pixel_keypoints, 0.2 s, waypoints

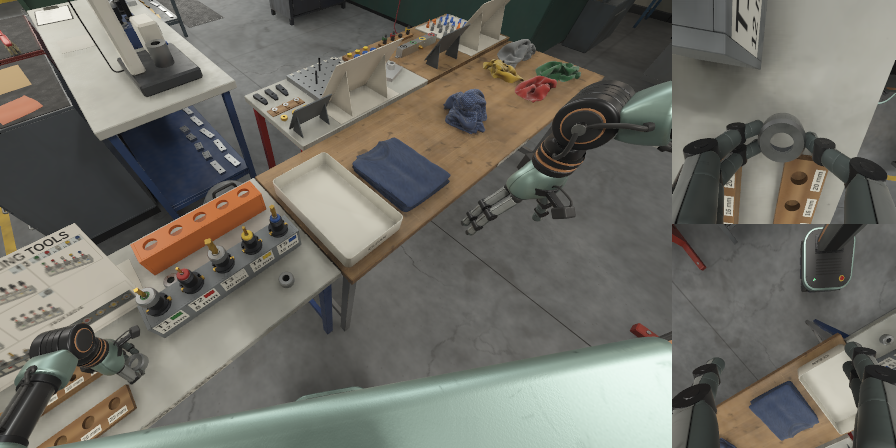R 337 -8 560, 0 57 82, -99 13 -9, 126, tips 0 -75 146, 12 74 147, -12 74 147. L -531 369 739, 0 57 82, 72 57 -39, 41, tips 0 28 145, 12 -30 146, -12 -29 146. Base. Camera 875, 0 -57 -82

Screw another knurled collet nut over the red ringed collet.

R702429502700486502632499501i500500500m500500500 L290663455328680475310678447t500479493i500520494m500520495 B500500500
